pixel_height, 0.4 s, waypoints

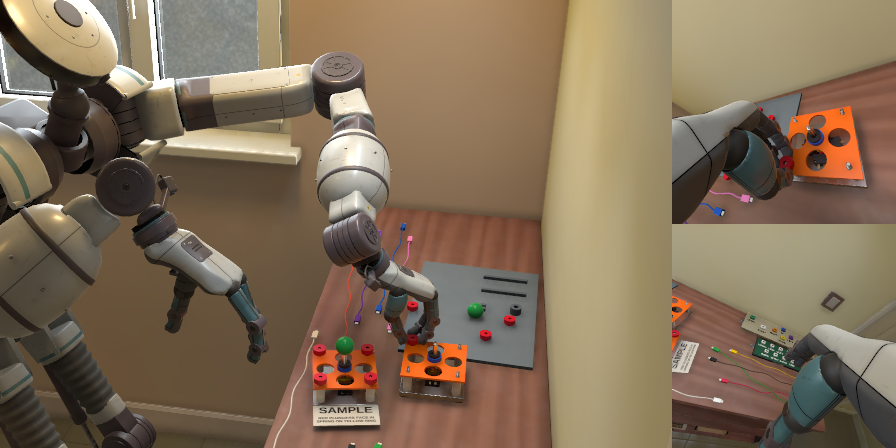R -170 740 1109, 0 100 0, 92 0 -40, 119, tips 21 -14 152, 30 130 154, 6 130 155. L 154 988 1482, 1 100 1, -94 1 -35, 9, tips 20 -44 151, 34 -79 154, 8 -69 152. Base. Camera 1059, 0 45 89, 100 -1 0

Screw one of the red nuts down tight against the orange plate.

R214333319500500500500 L410334072499550500491t505470488i497519494m500509496 B500500500
